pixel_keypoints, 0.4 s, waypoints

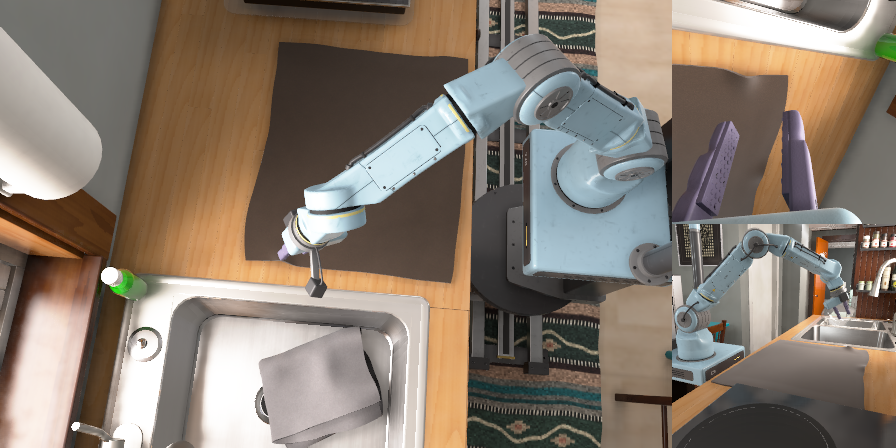R -86 50 999, -44 40 81, -81 21 -54, 35. Base. Camera 2057, 0 -27 -96

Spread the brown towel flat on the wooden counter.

R497504453478545455449550455 B500500500
